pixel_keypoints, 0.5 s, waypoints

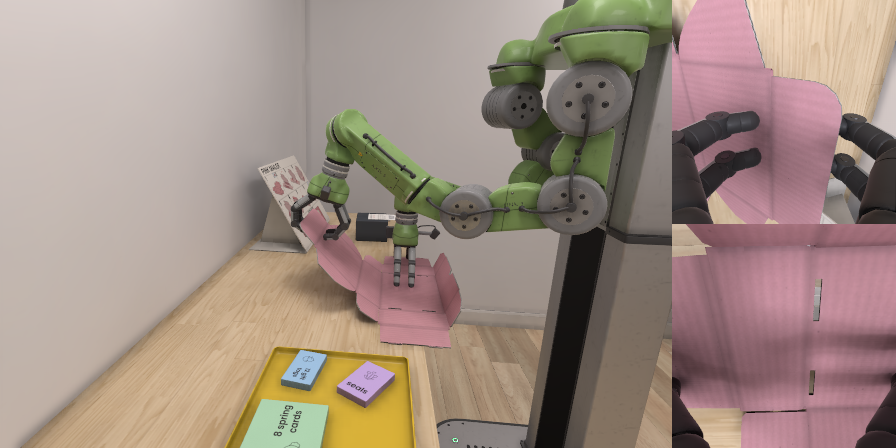R 187 139 1106, -2 96 26, -14 26 -96, 126, tips 19 -102 127, 18 103 128, -18 103 128, -18 -102 128. L -49 25 933, -29 91 29, -95 -32 5, 42, tips 18 30 130, 18 -28 130, -18 -28 130, -18 30 131. Base. Camera 418, 1 -96 -26

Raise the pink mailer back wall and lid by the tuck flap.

R552514509551562508550591509t499501500i500499500m500499500r500505503 L501419488472483488493496490t500501501i500509500m500509500r500500500 B500500500
